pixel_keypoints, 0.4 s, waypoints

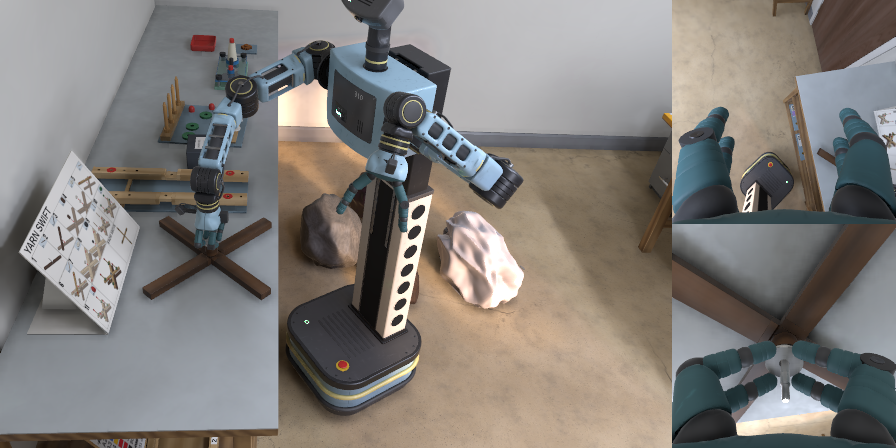R -350 59 1749, -6 78 62, 12 -61 78, 13, tips 19 -14 109, 19 15 109, -19 15 109, -19 -15 109. L 74 -18 1270, -28 94 19, -96 -27 -3, 112, tips 19 66 131, 19 -66 131, -19 -66 131, -19 66 131. Base. Camera 1196, 7 -79 -61

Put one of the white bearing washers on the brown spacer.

R372481502375535504377528499t500503498i500494497m500494496r500505498 L552401500504472500566499500 B500500500
